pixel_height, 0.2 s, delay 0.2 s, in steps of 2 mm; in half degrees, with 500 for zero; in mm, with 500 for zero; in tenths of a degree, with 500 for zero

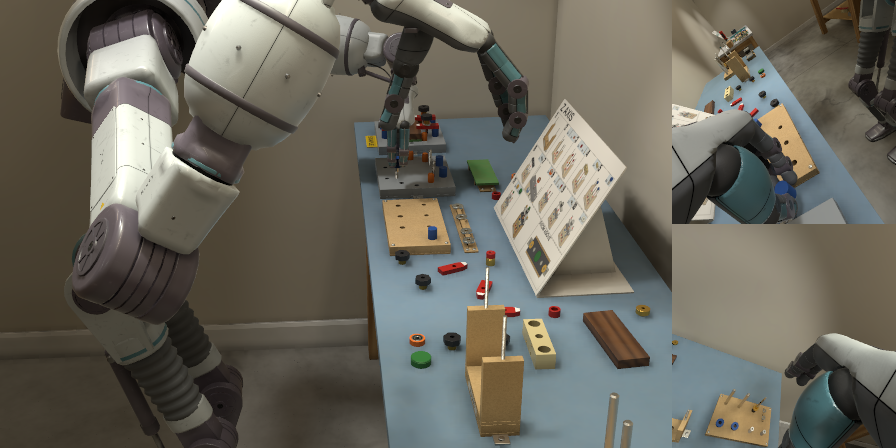R 119 344 1015, 1 100 1, 97 -1 -24, 119, tips 21 -14 152, 30 130 154, 6 130 155. L 119 788 2053, 0 100 0, -2 0 100, 11, tips 21 -42 153, 34 -72 155, 9 -74 154. Base. Camera 1696, -1 42 91, 100 3 0

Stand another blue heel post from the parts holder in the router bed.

R448118676500500500500t500500500i500500500m500500500 L387152447500500501489t501493499i499504499m500502499 B500500500
